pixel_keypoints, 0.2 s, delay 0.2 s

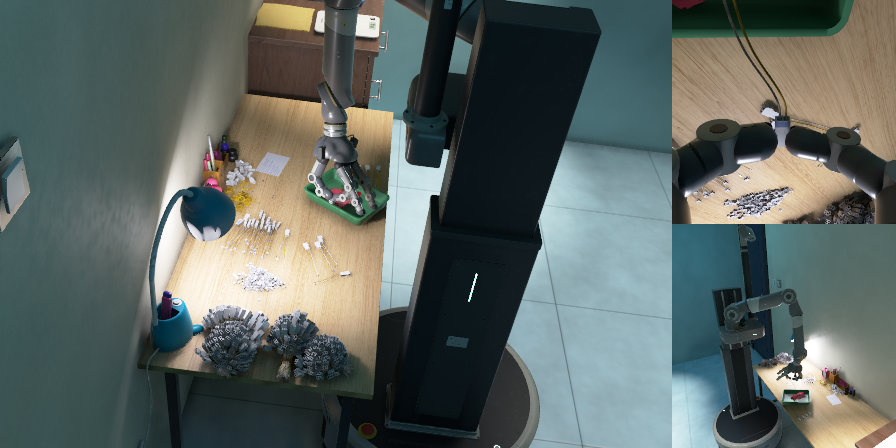R -6 -66 1956, -2 94 33, 80 21 -56, 4, tips 0 -17 159, 30 105 171, 0 11 160, -30 109 170. Camera 1287, 9 -77 -63

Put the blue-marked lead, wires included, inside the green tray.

R521400525517463523521465525t500503498i500500500m500495497r500500500
